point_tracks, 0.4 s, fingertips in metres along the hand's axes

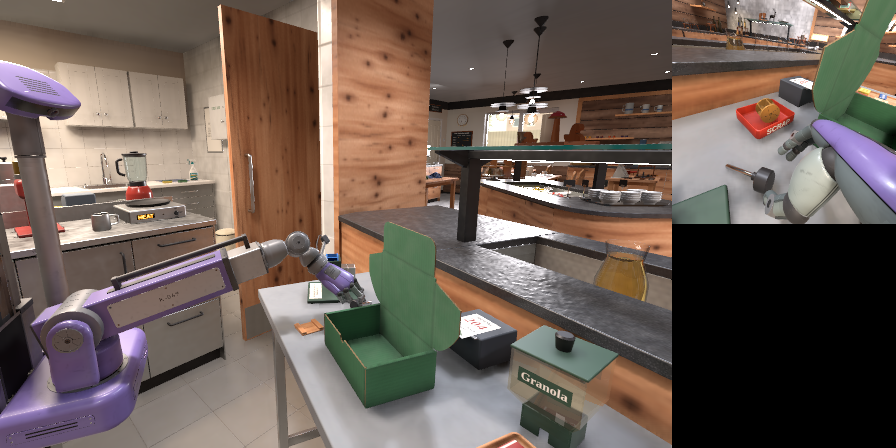R 49 217 1019, 34 77 54, 75 13 -65, 50, tips 15 15 122, 24 80 123, 6 80 123, -9 31 79, -18 32 70. Base. Camera 482, -1 -98 -21
0: (337.9, 268.0, 0.954)
1: (342.4, 293.3, 1.042)
2: (360.9, 299.7, 0.996)
3 thumb: (0.015, 0.015, 0.122)
4 index: (0.024, 0.080, 0.123)
5 middle: (0.006, 0.080, 0.123)
6 ring: (-0.009, 0.031, 0.079)
7 little: (-0.018, 0.032, 0.070)
base: (0.000, 0.000, 0.000)

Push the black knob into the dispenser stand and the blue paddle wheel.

0: (339.0, 270.9, 0.964)
1: (344.9, 296.2, 1.048)
2: (360.7, 301.9, 1.007)
3 thumb: (0.015, 0.018, 0.122)
4 index: (0.024, 0.075, 0.123)
5 middle: (0.006, 0.076, 0.123)
6 ring: (-0.009, 0.031, 0.078)
